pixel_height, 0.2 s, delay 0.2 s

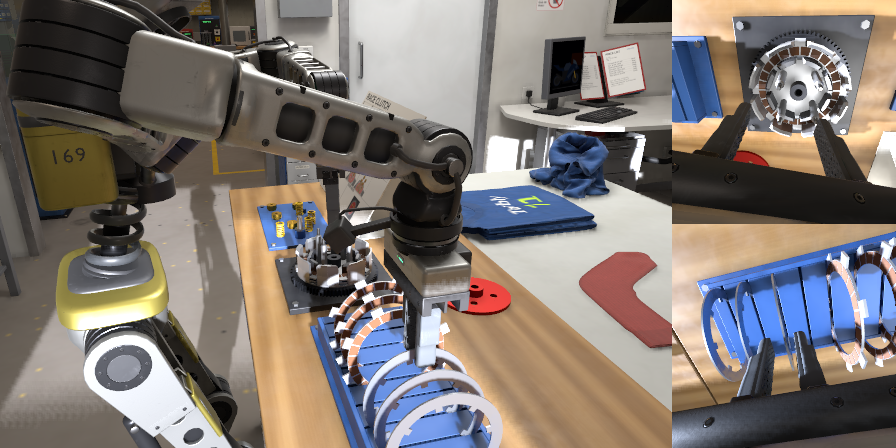R 83 332 469, 0 100 0, -24 0 97, 22. L -10 324 859, 4 100 -8, 0 8 100, 66. Base. Camera 468, -1 37 93, 100 2 0

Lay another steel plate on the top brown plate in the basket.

R418349131500500500500 L333211143 B500500500
